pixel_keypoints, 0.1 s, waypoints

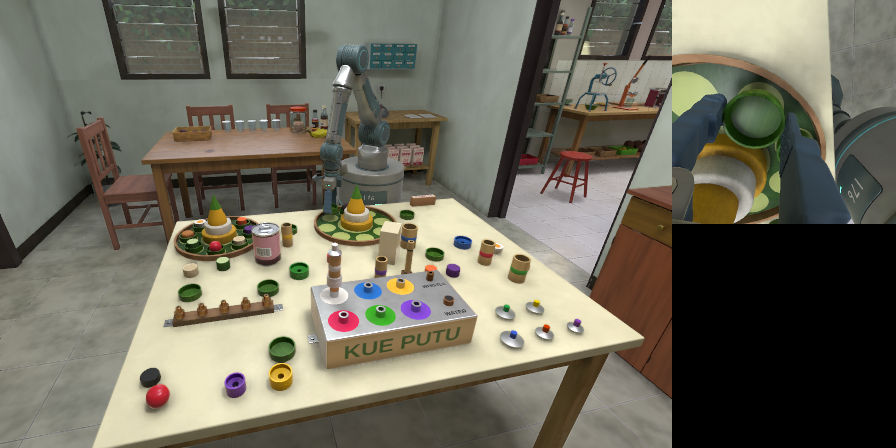R -16 -87 1586, 1 85 53, 26 -52 82, 67. Base. Camera 694, 1 -89 -45

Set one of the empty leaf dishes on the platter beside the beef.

R495434500493476504498464497 B500499500
